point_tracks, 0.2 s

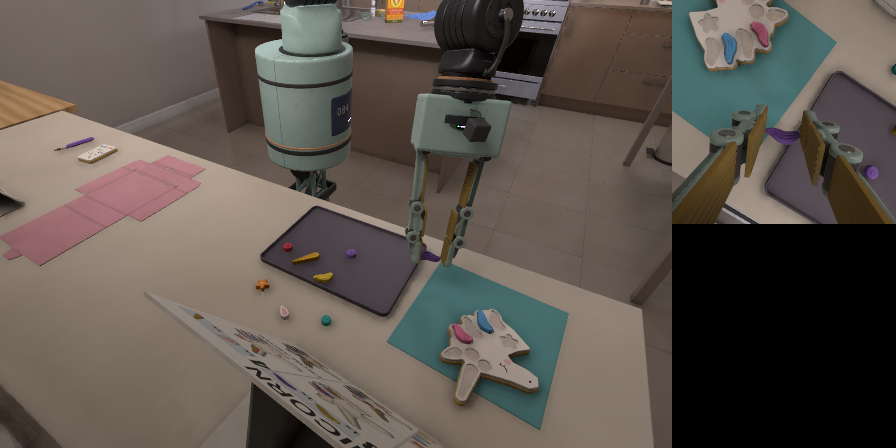R 162 41 602, -9 94 34, -99 -11 5, 39. Camera 486, 0 -78 -62
0: (445.1, 177.2, 0.561)
1: (449.1, 249.2, 0.601)
2: (413.9, 245.2, 0.604)

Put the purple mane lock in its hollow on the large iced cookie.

0: (445.3, 179.6, 0.551)
1: (451.8, 250.5, 0.594)
2: (420.5, 251.0, 0.591)
